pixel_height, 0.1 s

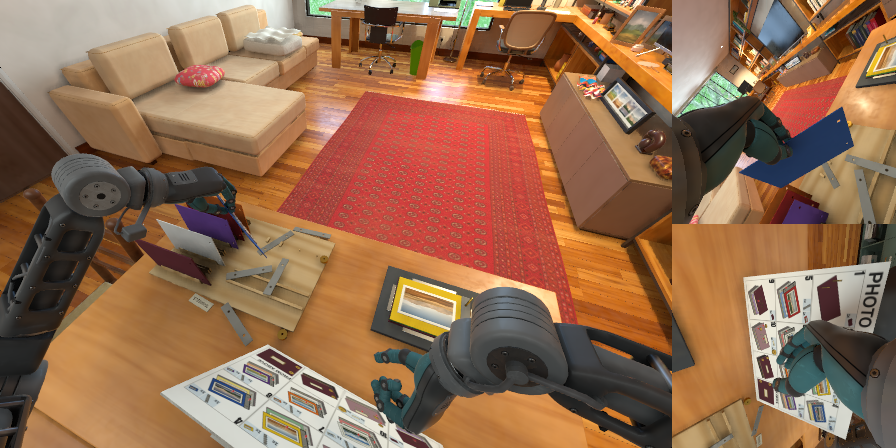R 73 455 91, -57 68 46, 1 57 -82, 23, tips 15 28 124, 23 65 126, 6 66 125, -10 40 66. L -242 393 396, 9 94 33, -78 27 -56, 0, tips 15 -41 124, 23 -53 126, 6 -52 125, -10 -42 56. Base. Camera 667, 0 75 66, 100 0 0

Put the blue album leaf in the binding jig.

R353360211503514515500t500501500m500499500r500500500 L242218242509512499501t502485494i498508497m499508496r500500500
